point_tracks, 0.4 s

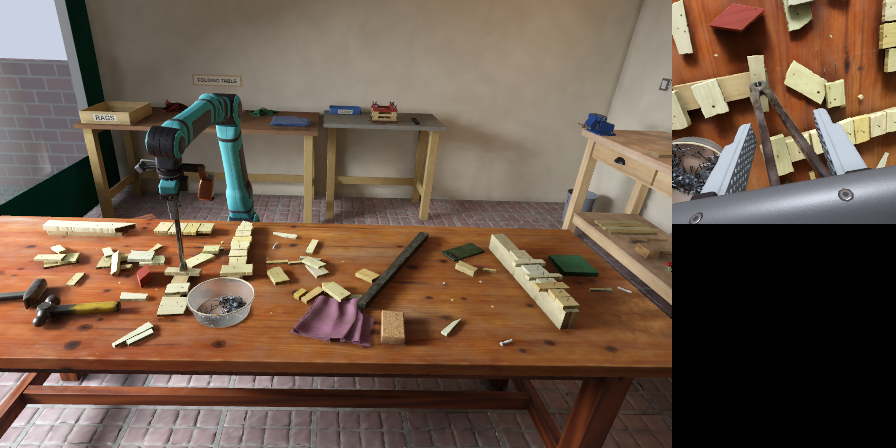R -482 -44 1270, -12 78 62, -12 -63 77, 53. Base. Camera 1543, 4 -90 -44
0: (169.9, 174.5, 1.195)
1: (172.8, 215.7, 1.242)
2: (177.0, 201.2, 1.297)
base: (0.000, 0.000, 0.000)

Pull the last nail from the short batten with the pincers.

0: (168.6, 177.9, 1.231)
1: (172.5, 217.8, 1.271)
2: (175.8, 209.3, 1.315)
